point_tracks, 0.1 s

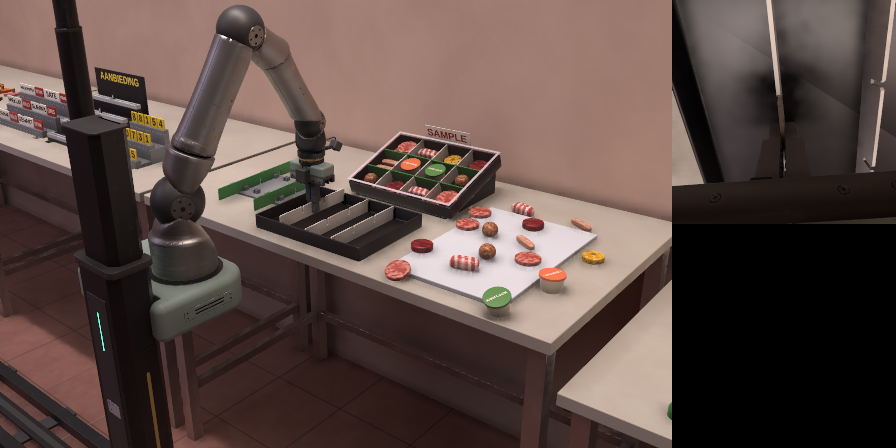R -57 -44 1966, 3 92 39, 76 23 -61, 2. Base. Camera 762, -3 -92 -39
0: (310.7, 161.1, 1.920)
1: (309.4, 204.8, 1.973)
2: (315.9, 206.7, 1.960)
base: (0.000, 0.000, 0.000)

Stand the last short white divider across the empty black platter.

0: (310.8, 163.0, 1.922)
1: (309.8, 206.7, 1.975)
2: (315.7, 208.4, 1.962)
